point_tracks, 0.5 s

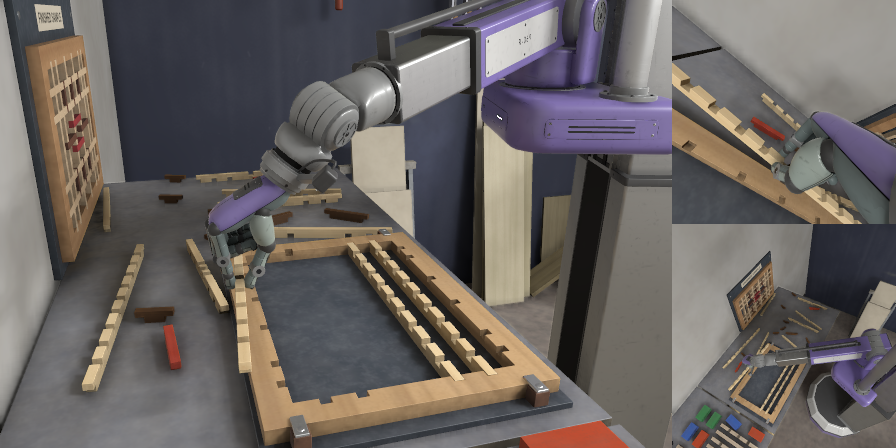R -121 70 737, 0 93 36, -98 7 -19, 0, tips 16 39 122, 16 61 122, 7 33 74, -8 29 67, -17 31 59. Base. Camera 1202, 0 -94 -34
0: (234.8, 188.0, 0.694)
1: (248.2, 277.1, 0.739)
2: (232.3, 278.5, 0.735)
3: (0.016, 0.039, 0.122)
4: (0.016, 0.061, 0.122)
5: (0.007, 0.033, 0.074)
6: (-0.008, 0.029, 0.067)
7: (-0.017, 0.031, 0.059)
base: (0.000, 0.000, 0.000)

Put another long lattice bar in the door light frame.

0: (315.4, 193.3, 0.723)
1: (324.1, 277.7, 0.771)
2: (309.5, 279.5, 0.766)
3: (0.017, 0.046, 0.119)
4: (0.016, 0.055, 0.120)
5: (0.007, 0.032, 0.074)
6: (-0.009, 0.029, 0.065)
7: (-0.016, 0.031, 0.061)
